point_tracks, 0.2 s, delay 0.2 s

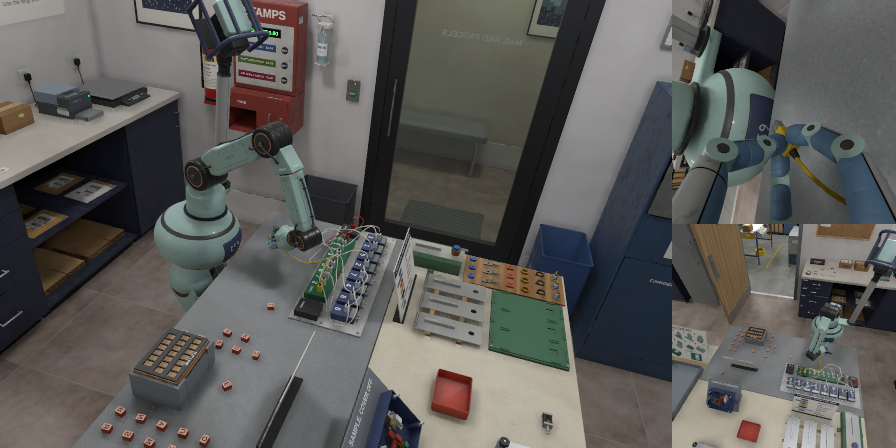R -235 53 1914, -56 2 83, 23 96 13, 5, tips 0 -5 142, 13 3 145, -13 3 145. Base. Camera 2023, 8 -85 -53
0: (288.4, 237.1, 1.815)
1: (272.4, 233.9, 1.912)
2: (274.0, 240.2, 1.916)
3: (0.000, -0.005, 0.142)
4: (0.013, 0.003, 0.145)
5: (-0.013, 0.003, 0.145)
base: (0.000, 0.000, 0.000)

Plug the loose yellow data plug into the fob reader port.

0: (293.5, 224.3, 1.753)
1: (274.5, 225.4, 1.846)
2: (279.3, 233.0, 1.853)
3: (0.000, 0.006, 0.135)
4: (-0.017, -0.007, 0.124)
5: (0.018, -0.007, 0.124)
